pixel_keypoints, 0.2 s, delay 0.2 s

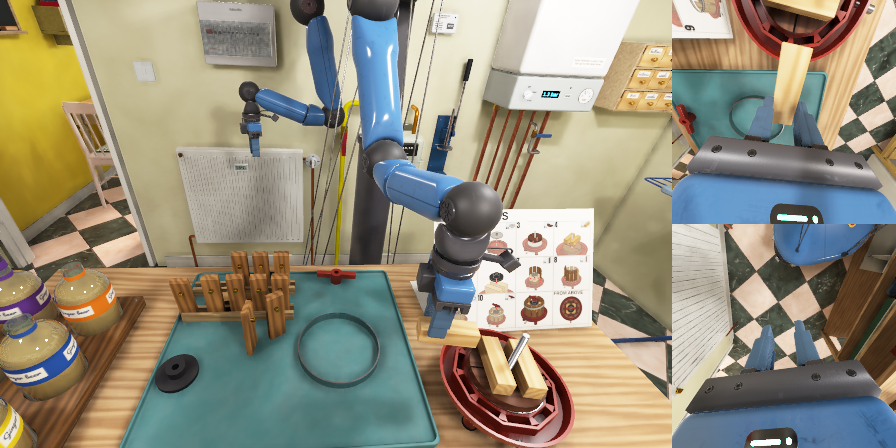R -324 -289 1254, -4 85 53, 41 50 -76, 30. L 171 168 541, -5 84 54, -10 53 -84, 31. Base. Camera 617, 5 -85 -53

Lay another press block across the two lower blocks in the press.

R416346500417388500420394500 L689599420664689451660673405 B500500500
